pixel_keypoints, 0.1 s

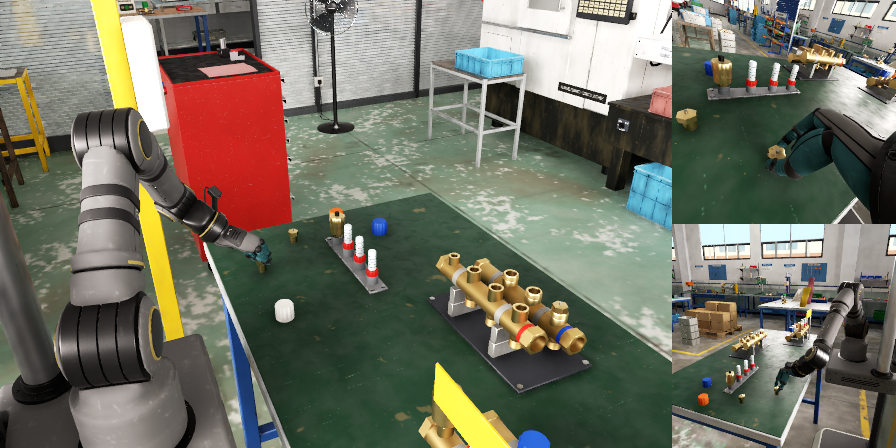R -156 74 1154, 27 57 78, 87 19 -44, 10, tips 12 22 105, 13 53 106, 5 36 62. Base. Camera 620, -4 -89 -46

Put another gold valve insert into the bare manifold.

R402489490421537489429541493t501510497i502490496m500500497 B500500500
